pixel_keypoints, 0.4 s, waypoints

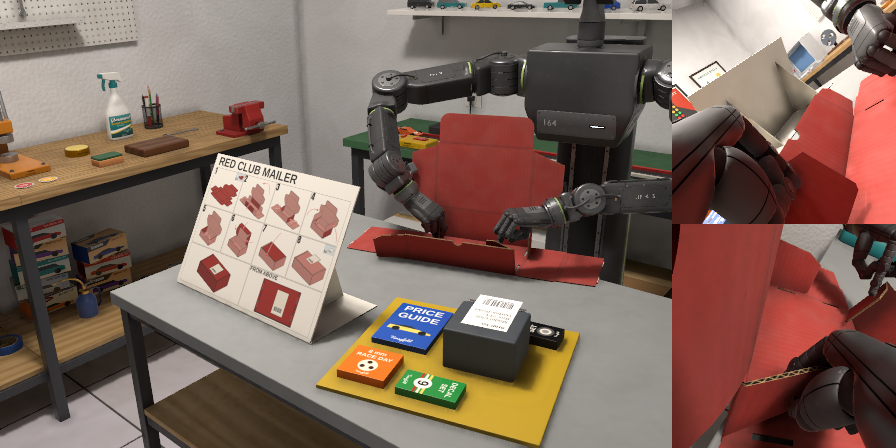R 247 20 1664, 26 77 58, 72 24 -65, 0, tips -1 47 98, 18 39 102, 7 49 106, -9 36 47, -18 36 42. L 356 42 1468, -50 81 31, 87 47 19, 0, tips 18 -37 68, 15 -39 104, 5 -36 63, -8 -34 55, -19 -32 50. Base. Camera 645, -4 -93 -36

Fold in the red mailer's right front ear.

R588458503595514503602517503t519527481i497488492m497476485r500500500l500500500 L686466498658539494651533493t501500500i499497501m500500500r500500500l500499500 B500500500
